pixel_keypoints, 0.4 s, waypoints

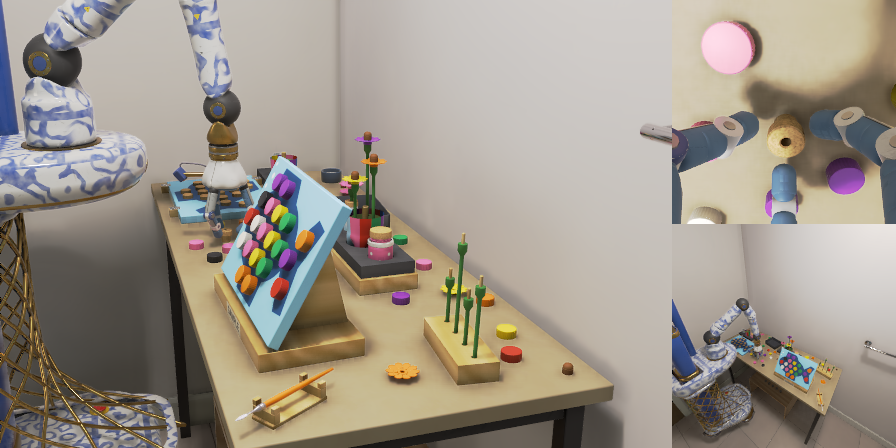R -229 8 1650, -1 95 31, 46 -27 85, 39, tips 0 -27 146, 25 14 146, -24 14 147. Base. Camera 535, -1 -95 -30

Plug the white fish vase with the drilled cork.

R388422500383511502397500499t500501500i500500500m500499500 B500500500
